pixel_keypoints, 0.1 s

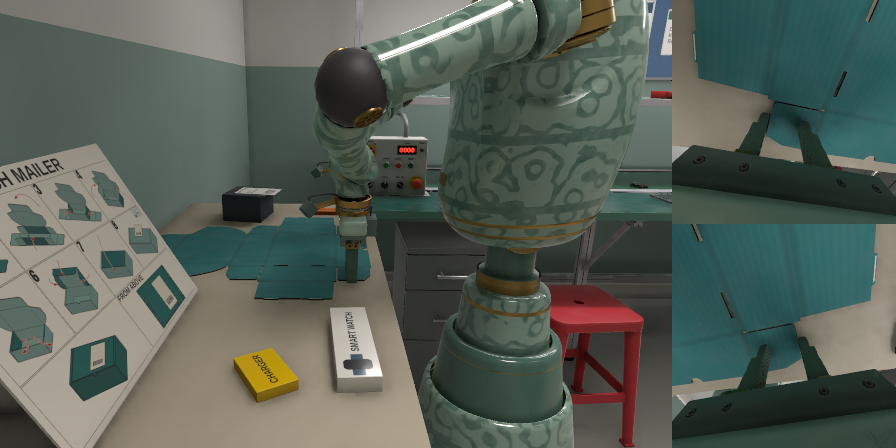R 32 0 1248, -1 98 21, 0 -21 98, 41. L 30 91 935, -1 94 34, -1 -34 94, 42. Base. Camera 361, 1 -96 -28

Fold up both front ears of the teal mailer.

R512431498512504500511497494 L515482504514559503515578509 B500500500
